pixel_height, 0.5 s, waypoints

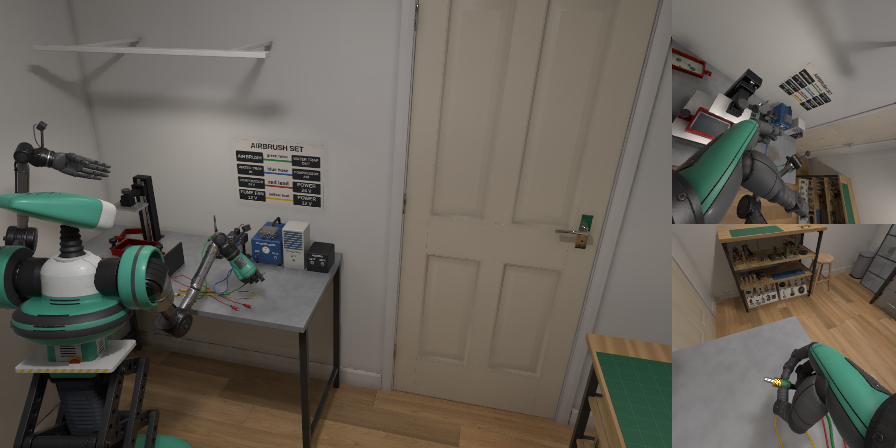R -294 1003 1658, 32 83 46, 57 22 -79, 1, tips 17 34 106, 21 56 108, 7 45 63, -10 42 56, -22 42 51. L -824 548 1649, 96 15 -24, -15 -43 -89, 96, tips 15 12 123, 21 -106 124, 4 -106 125, -13 -107 122, -28 -104 102. Base. Camera 1097, 0 42 91, 100 0 0

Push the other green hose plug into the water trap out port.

R230261130511462517499t501510495i500490495m500500500r500500500l501500500 L096165548i500500500m500500500 B500500500
